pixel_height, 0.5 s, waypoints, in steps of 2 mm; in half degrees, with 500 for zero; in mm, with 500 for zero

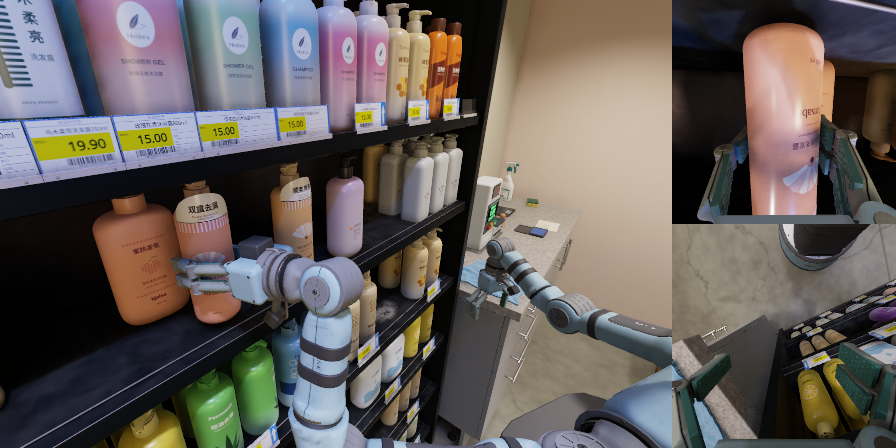R 492 672 854, 0 100 0, -93 0 -37, 120. L -205 243 437, -86 12 50, -50 0 -87, 70. Camera 1598, 0 39 92, 100 1 0

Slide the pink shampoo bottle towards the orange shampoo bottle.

R487310463500500500500 L216261673500505500491
